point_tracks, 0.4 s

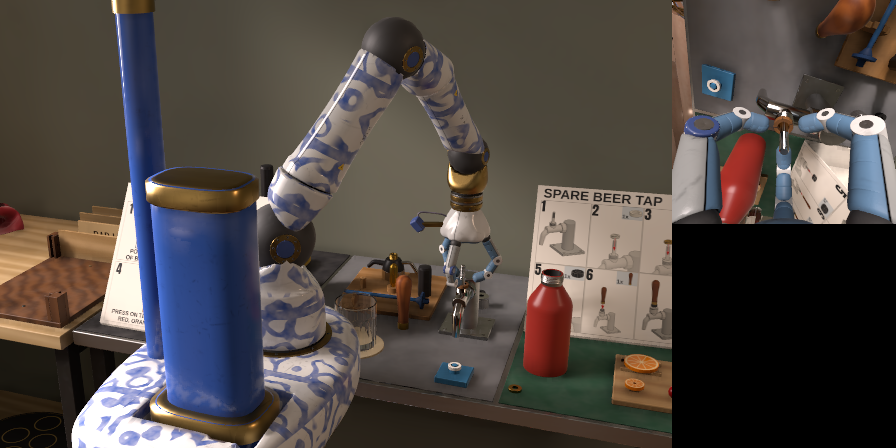R 243 109 1628, 1 94 33, 55 -28 79, 36, tips 0 -26 133, 22 13 132, -22 13 133. Base. Camera 786, -1 -94 -34
0: (464.6, 220.9, 1.589)
1: (455.6, 285.0, 1.606)
2: (468.2, 275.3, 1.650)
3: (0.000, -0.026, 0.133)
4: (0.022, 0.013, 0.132)
5: (-0.022, 0.013, 0.133)
base: (0.000, 0.000, 0.000)

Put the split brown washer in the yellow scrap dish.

0: (464.0, 228.3, 1.594)
1: (455.0, 292.2, 1.611)
2: (467.7, 282.2, 1.656)
4: (0.023, 0.012, 0.133)
5: (-0.023, 0.013, 0.133)
